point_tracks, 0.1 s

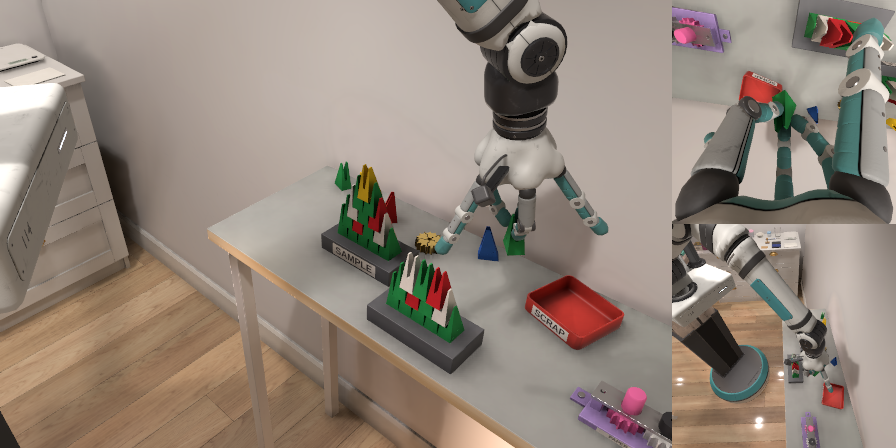R 238 -2 774, 17 75 64, -1 -65 76, 14, tips 0 -15 146, 101 -33 139, 9 13 146, -9 12 146, -97 -32 142. Base. Camera 652, -2 -82 -58
0: (517.5, 146.5, 0.696)
1: (518.0, 230.3, 0.761)
2: (511.7, 213.5, 0.787)
3: (0.000, -0.015, 0.146)
4: (0.101, -0.033, 0.139)
5: (0.009, 0.013, 0.146)
6: (-0.009, 0.012, 0.146)
7: (-0.097, -0.032, 0.142)
base: (0.000, 0.000, 0.000)

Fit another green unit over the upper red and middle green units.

0: (492.6, 132.9, 0.680)
1: (492.8, 217.9, 0.747)
2: (494.6, 208.1, 0.761)
3: (0.000, -0.010, 0.143)
4: (0.103, -0.033, 0.138)
5: (0.007, 0.009, 0.144)
6: (-0.008, 0.009, 0.145)
7: (-0.102, -0.034, 0.138)
